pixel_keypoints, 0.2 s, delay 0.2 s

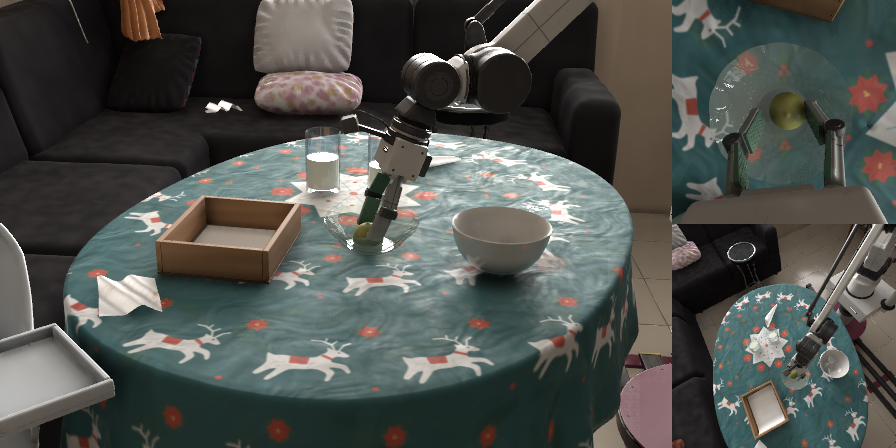R 56 5 1357, -35 89 28, -22 -37 90, 50. Camera 1268, 1 -93 -38

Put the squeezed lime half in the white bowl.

R561407500539522500528496500
